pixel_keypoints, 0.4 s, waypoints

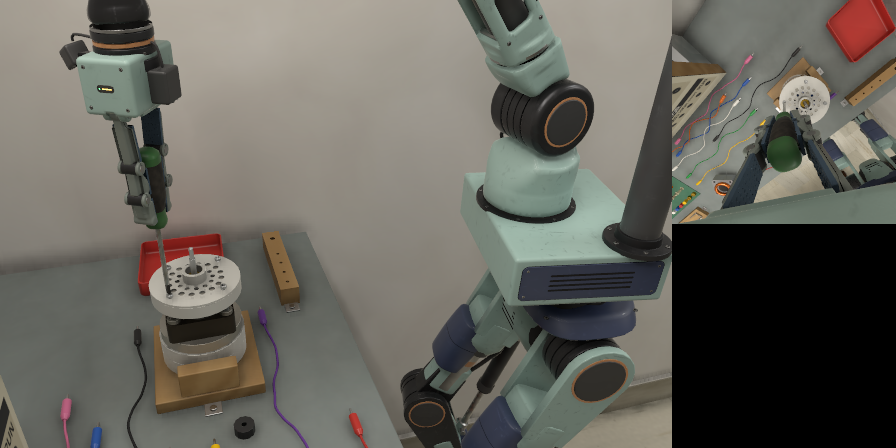R -222 -27 728, 0 87 49, 23 -48 85, 26. Base. Camera 642, 0 -86 -51

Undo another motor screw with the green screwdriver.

R300320502308466525325461482 B500500500
